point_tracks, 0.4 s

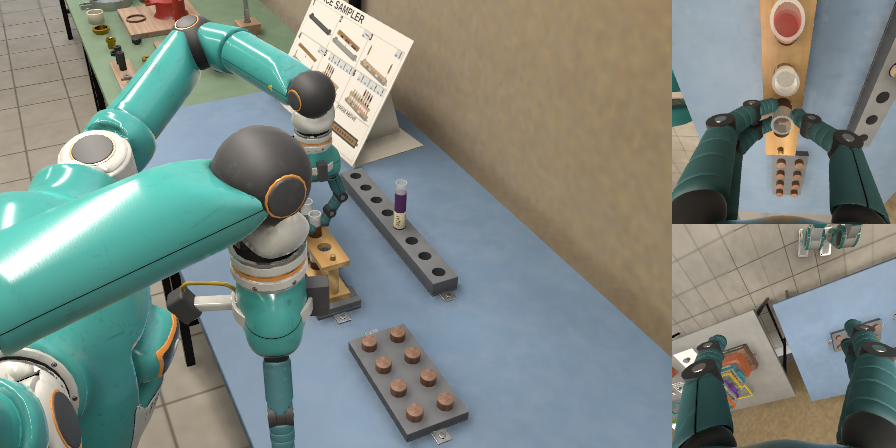R -50 156 662, 1 81 58, -11 -58 81, 126, tips 0 -75 146, 12 74 147, -12 74 147. L -34 -6 1254, 1 82 58, 92 -24 32, 12, tips 0 16 145, 12 -14 146, -12 -13 146. Base. Camera 856, -1 -81 -58
0: (271.0, 295.6, 0.592)
1: (283.8, 464.7, 0.603)
2: (276.1, 338.6, 0.721)
3: (0.000, -0.075, 0.146)
4: (0.012, 0.074, 0.147)
5: (-0.012, 0.074, 0.147)
10: (312.9, 158.4, 1.185)
11: (323.6, 217.1, 1.259)
12: (306.2, 221.6, 1.249)
13: (0.000, 0.016, 0.145)
14: (0.012, -0.014, 0.146)
15: (-0.012, -0.013, 0.146)
base: (0.000, 0.000, 0.000)

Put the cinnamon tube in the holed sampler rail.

10: (312.9, 158.6, 1.184)
11: (324.6, 217.2, 1.259)
12: (305.4, 222.1, 1.248)
13: (0.000, 0.018, 0.145)
14: (0.012, -0.016, 0.146)
15: (-0.012, -0.016, 0.147)
